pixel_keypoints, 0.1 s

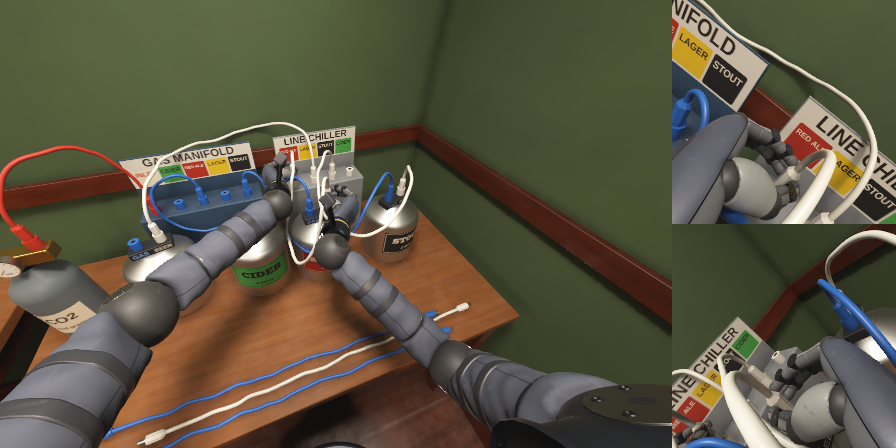R -17 -83 678, -50 -45 74, 86 -37 36, 12, tips 15 32 124, 24 59 126, 6 59 125, -10 43 56, -22 42 51. L -135 -168 757, 46 -38 80, 87 38 -32, 11, tips 15 -34 124, 25 -60 125, 7 -61 126, -10 -43 56, -22 -42 51. Base. Camera 682, 0 -74 -68

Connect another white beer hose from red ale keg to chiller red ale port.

R517482502490457505496453499t503524491i497488495m499488494r500500500l501500500 L427430503458418504452415500t502478492i498511496m499512495r500500500l500500501 B500500500
